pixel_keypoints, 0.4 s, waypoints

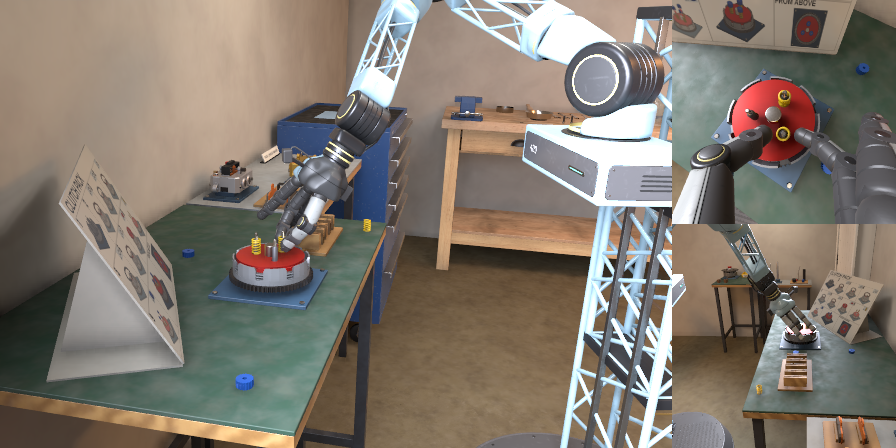R -99 24 1268, -55 83 9, -30 -30 91, 29, tips 0 -28 176, 30 107 171, 0 24 178, -30 110 169. Base. Camera 1353, 3 -95 -30

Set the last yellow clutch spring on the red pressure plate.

R482438499452520497447507501t500497500i500517486m500504500r500514488 B500500500
